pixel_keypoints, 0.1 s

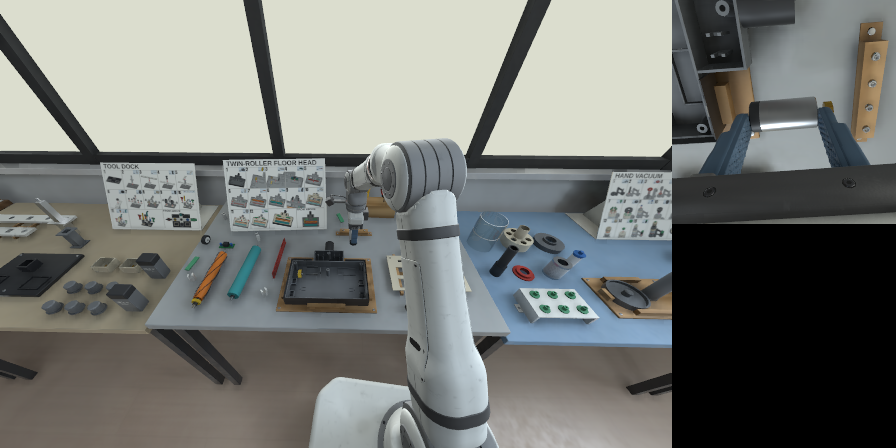R 65 37 834, 0 75 66, 1 -66 75, 57. Base. Camera 678, 0 -75 -66

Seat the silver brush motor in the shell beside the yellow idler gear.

R513477487514525493511507483
